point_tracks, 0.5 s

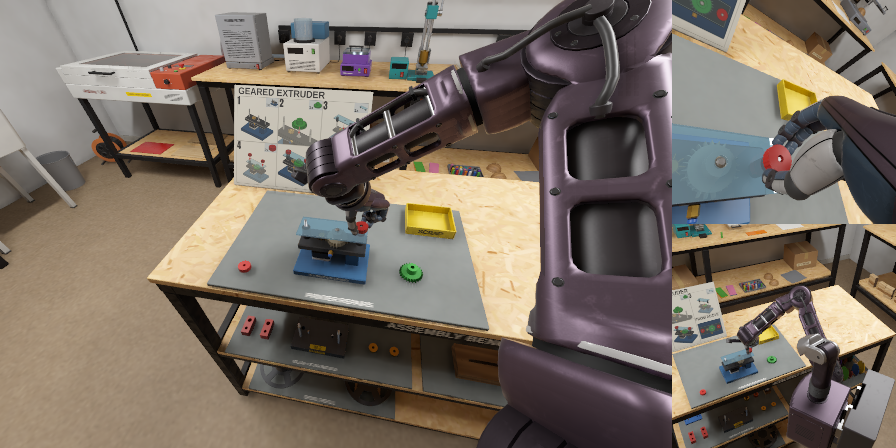R 50 4 537, 0 75 67, 68 -49 54, 22, tips 13 22 104, 20 56 105, 5 57 104, -9 34 54, -18 33 49. Base. Head -24 42. Camera 492, 0 -75 -67
0: (364.2, 172.9, 0.457)
1: (353.3, 230.2, 0.526)
2: (366.5, 220.0, 0.549)
3: (0.013, 0.022, 0.104)
4: (0.020, 0.056, 0.105)
5: (0.005, 0.057, 0.104)
6: (-0.009, 0.034, 0.054)
7: (-0.018, 0.033, 0.049)
base: (0.000, 0.000, 0.000)
head: (-0.413, 0.729)

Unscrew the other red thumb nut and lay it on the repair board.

0: (364.9, 172.5, 0.457)
1: (360.7, 229.1, 0.527)
2: (359.8, 220.5, 0.547)
3: (0.015, 0.048, 0.094)
4: (0.018, 0.044, 0.101)
5: (0.005, 0.044, 0.099)
6: (-0.008, 0.034, 0.050)
7: (-0.017, 0.033, 0.045)
head: (-0.411, 0.730)
